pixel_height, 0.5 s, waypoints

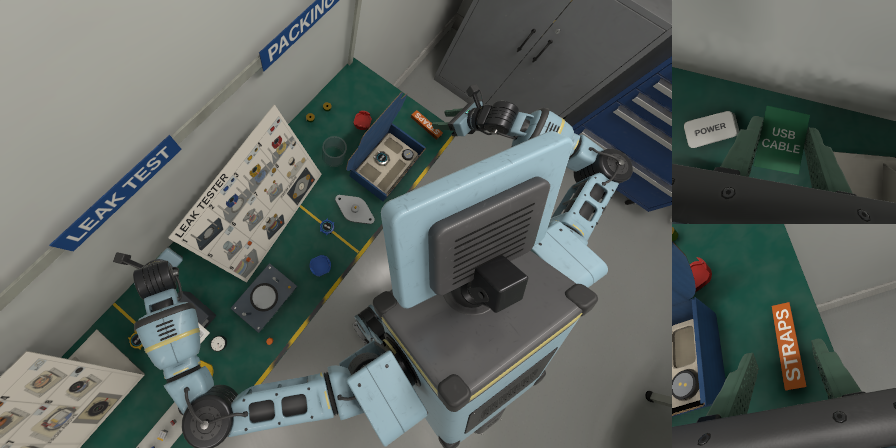R 408 919 600, -46 76 45, 70 0 72, 56. L -429 925 119, -37 88 29, 61 0 79, 43. Base. Camera 1003, 6 97 25, 100 -6 0

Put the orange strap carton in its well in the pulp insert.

R427122024501501500500 L161263079500500500498 B500500500
